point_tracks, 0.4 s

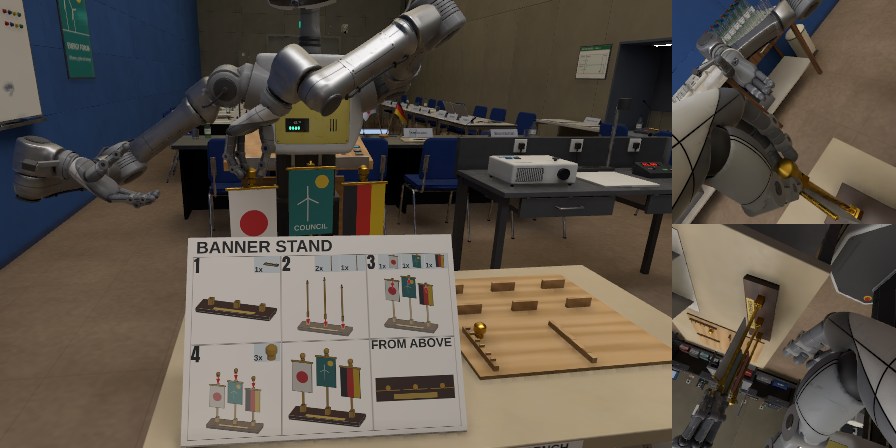R -443 -111 1028, 95 -28 -17, 33 84 44, 104, tips 9 -10 133, 25 112 135, 7 113 135, -11 113 131. L -177 -111 980, -2 95 31, 95 11 -29, 16, tips 16 -35 133, 25 -67 135, 7 -69 135, -11 -65 132. Base. Camera 509, 2 -95 -31
0: (89.9, 188.7, 1.048)
1: (121.3, 147.8, 1.001)
2: (149.9, 197.1, 1.055)
3: (0.009, -0.010, 0.133)
4: (0.025, 0.112, 0.135)
5: (0.007, 0.113, 0.135)
6: (-0.011, 0.113, 0.131)
10: (249.5, 112.6, 0.943)
11: (259.5, 171.2, 0.975)
12: (244.1, 169.9, 0.985)
13: (0.016, -0.035, 0.133)
14: (0.025, -0.067, 0.135)
15: (0.007, -0.069, 0.135)
16: (-0.011, -0.065, 0.132)
base: (0.000, 0.000, 0.000)

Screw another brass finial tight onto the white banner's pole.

0: (89.5, 189.0, 1.048)
1: (120.9, 148.1, 1.000)
2: (149.5, 197.4, 1.054)
10: (248.2, 113.1, 0.942)
11: (252.3, 172.0, 0.971)
12: (249.3, 170.2, 0.988)
13: (0.018, -0.063, 0.123)
14: (0.022, -0.050, 0.129)
15: (0.006, -0.058, 0.131)
16: (-0.011, -0.063, 0.132)
